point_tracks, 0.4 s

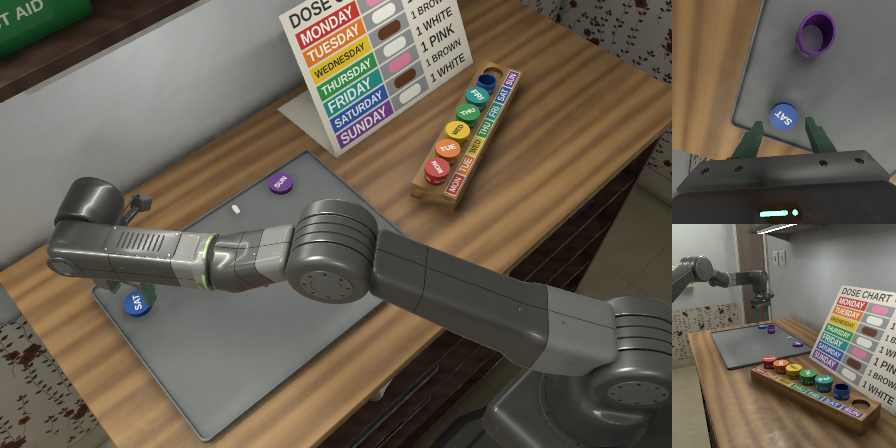R -343 114 1110, 1 60 80, 93 28 -22, 60. Base. Camera 1856, -2 -58 -81
0: (110.9, 250.4, 1.014)
1: (110.6, 283.5, 1.119)
2: (151.8, 298.0, 1.102)
base: (0.000, 0.000, 0.000)

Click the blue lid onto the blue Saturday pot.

0: (116.9, 262.8, 1.040)
1: (116.4, 292.9, 1.146)
2: (156.7, 307.4, 1.129)
